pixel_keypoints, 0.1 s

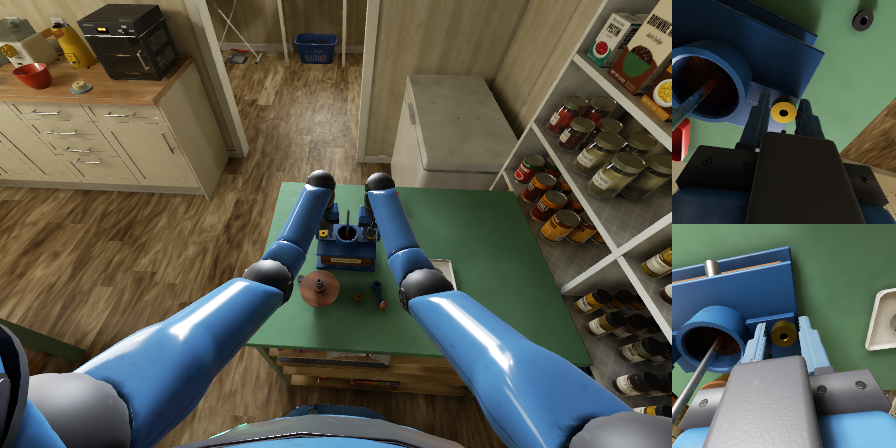R 115 39 923, 0 62 79, 100 4 -3, 35. L -41 31 929, 0 62 79, -99 11 -9, 32. Base. Camera 864, 0 -61 -79

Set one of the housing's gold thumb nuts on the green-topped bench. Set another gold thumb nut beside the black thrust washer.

R538481499529517497539516501 L485477499482515498492511500 B500500500
